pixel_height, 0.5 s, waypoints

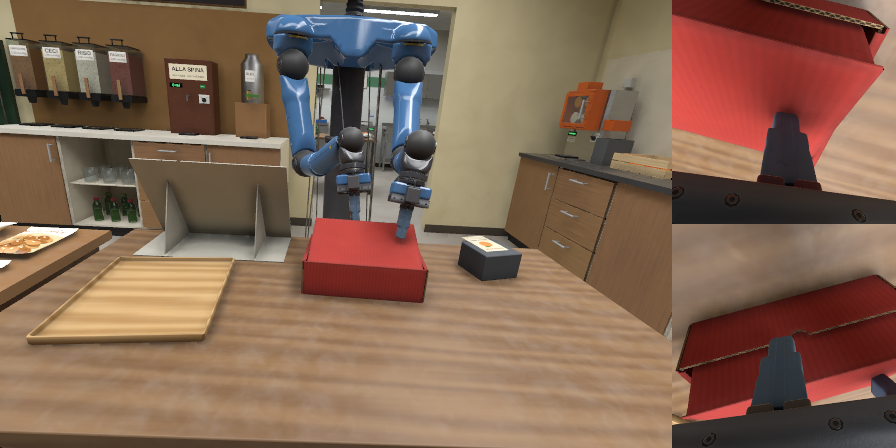R 74 292 934, 12 93 -35, 99 -14 -5, 0. L 181 289 815, -14 96 -26, 99 14 -5, 0. Base. Camera 424, 2 32 95, 100 -6 0

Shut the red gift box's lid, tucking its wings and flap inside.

R352210148500500500500 L399244102500500500500 B500500500
